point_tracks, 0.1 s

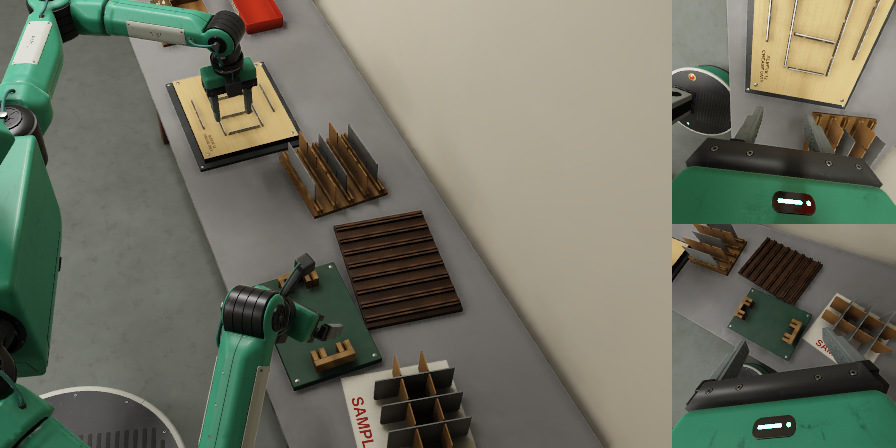R -50 150 1435, 33 11 94, 85 40 -35, 110. L -228 -249 1905, -1 66 75, 93 -27 25, 60. Base. Camera 1399, 1 -67 -75
0: (276.8, 312.5, 1.323)
1: (273.1, 296.5, 1.458)
2: (338.4, 330.7, 1.413)
10: (227.0, 66.9, 1.815)
11: (248.8, 105.9, 1.915)
12: (214.1, 114.6, 1.894)
base: (0.000, 0.000, 0.000)

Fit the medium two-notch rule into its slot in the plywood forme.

0: (276.9, 312.6, 1.323)
1: (273.3, 296.6, 1.458)
2: (338.5, 330.8, 1.413)
10: (240.0, 76.2, 1.786)
11: (261.7, 115.4, 1.886)
12: (226.5, 124.3, 1.866)
